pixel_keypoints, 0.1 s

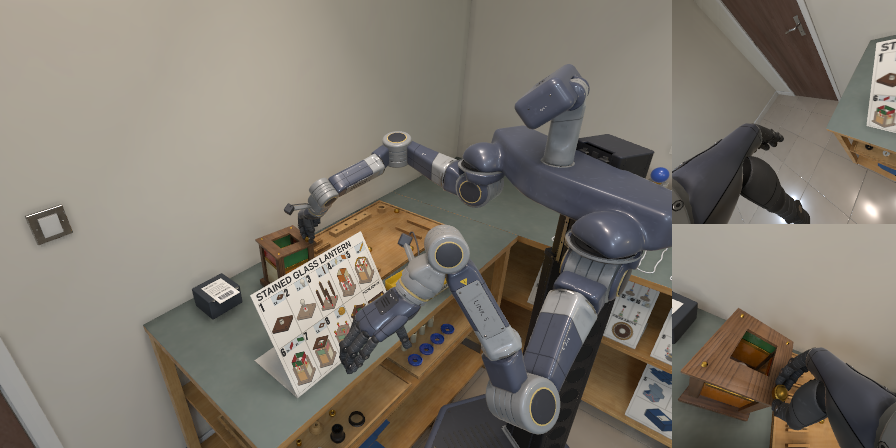R -91 45 1449, 4 87 50, -45 -43 78, 18, tips 15 30 124, 23 64 125, 6 64 125, -10 42 56, -22 41 51. L 75 231 801, 5 87 49, 96 -17 20, 96, tips 15 12 123, 21 -106 124, 4 -106 125, -13 -107 122, -28 -104 102. Base. Camera 963, -4 -87 -49

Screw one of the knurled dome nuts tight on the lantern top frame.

R469471500472522503472516497t503510498i499497498m500496499r500502499l500501500 L539610500 B500500500
